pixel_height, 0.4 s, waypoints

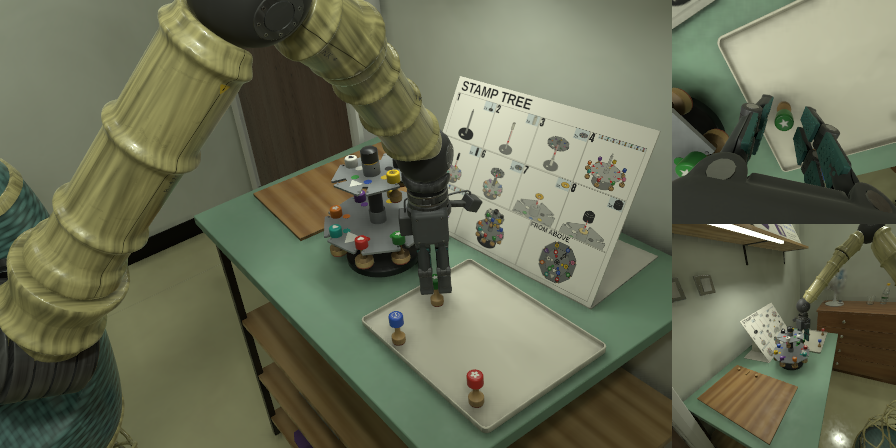R 60 712 912, 0 100 0, -8 0 -100, 40. Base. Camera 779, -8 54 84, 99 15 0

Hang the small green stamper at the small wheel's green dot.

R434274067500500500460 B500500500
